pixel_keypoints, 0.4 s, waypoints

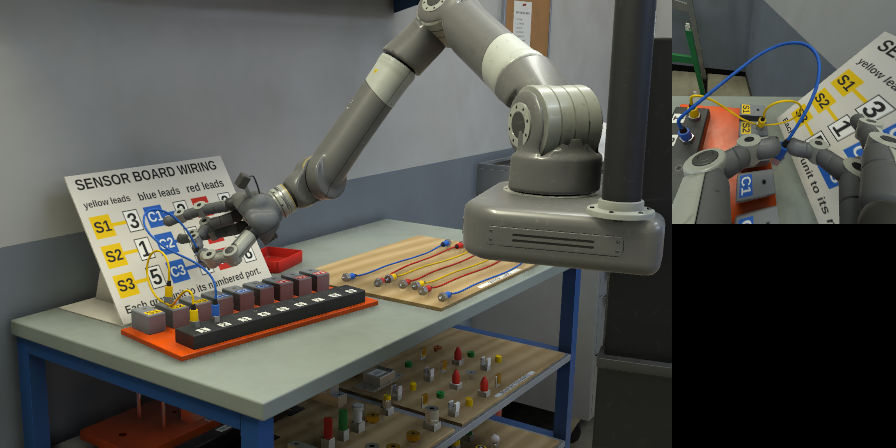R -260 55 1621, -83 52 -21, -48 -45 75, 6, tips 0 -16 158, 30 95 176, 0 13 159, -30 108 170. Base. Camera 506, 1 -98 -20

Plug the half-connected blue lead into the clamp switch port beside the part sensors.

R415515502362569504360561501t500509495i500501500m500485492r500501500 B500500500
